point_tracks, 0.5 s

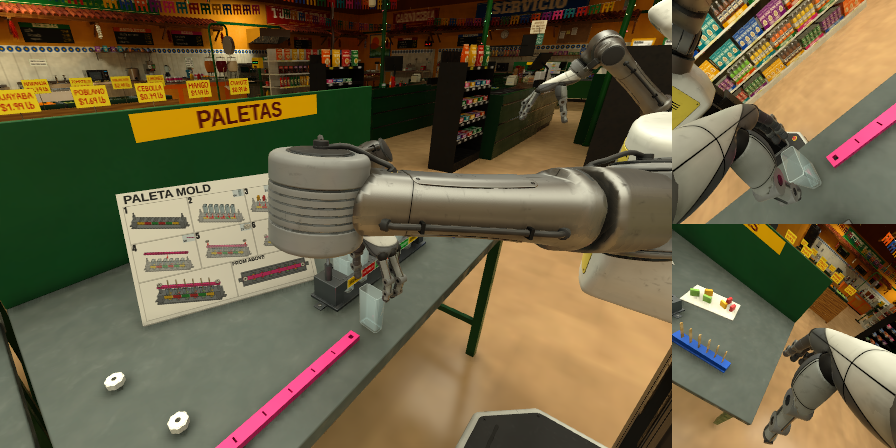R 686 -352 1097, 1 90 44, -75 -28 60, 104, tips 9 -10 133, 25 112 135, 7 113 135, -11 113 131. L 74 122 683, 0 90 44, -68 -32 66, 74, tips 11 -6 134, 26 -96 136, 7 -96 136, -11 -44 71. Base. Camera 1328, -1 -90 -44
0: (552.0, 77.1, 1.044)
1: (563.7, 118.4, 1.060)
2: (521.7, 115.0, 1.134)
3: (0.009, -0.010, 0.133)
4: (0.025, 0.112, 0.135)
5: (0.007, 0.113, 0.135)
6: (-0.011, 0.113, 0.131)
10: (373.8, 230.3, 0.630)
11: (354.8, 272.4, 0.714)
12: (388.9, 292.4, 0.652)
13: (0.011, -0.006, 0.134)
14: (0.026, -0.096, 0.136)
15: (0.007, -0.096, 0.136)
16: (-0.011, -0.044, 0.071)
base: (0.000, 0.000, 0.000)

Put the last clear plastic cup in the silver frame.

0: (551.9, 77.2, 1.045)
1: (563.6, 118.4, 1.060)
2: (521.7, 115.1, 1.134)
10: (373.3, 243.5, 0.643)
11: (357.9, 284.9, 0.722)
12: (385.5, 301.9, 0.670)
13: (0.013, -0.014, 0.134)
14: (0.025, -0.088, 0.136)
15: (0.007, -0.086, 0.136)
